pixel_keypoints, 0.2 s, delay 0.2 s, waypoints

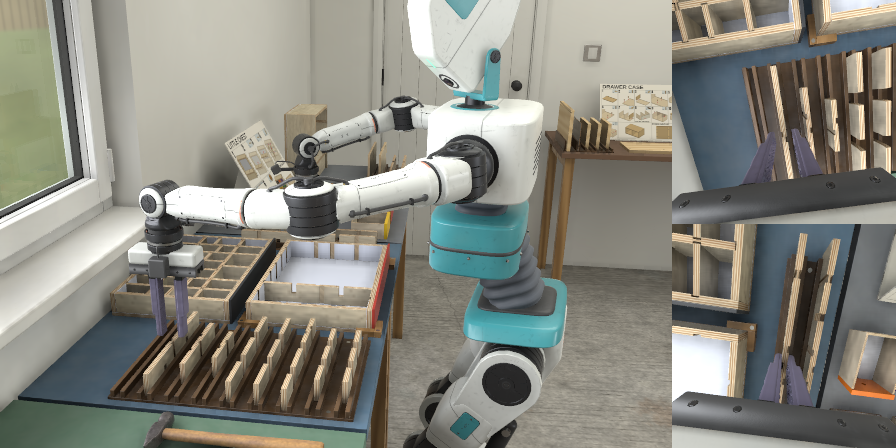R -80 34 1894, 1 95 32, 16 -31 94, 10. L -314 201 1287, 0 95 31, 99 5 -15, 30. Base. Camera 666, 0 -95 -32

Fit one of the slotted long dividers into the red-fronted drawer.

R470446497470508499472505494 L331568499349655499324653499 B500500500
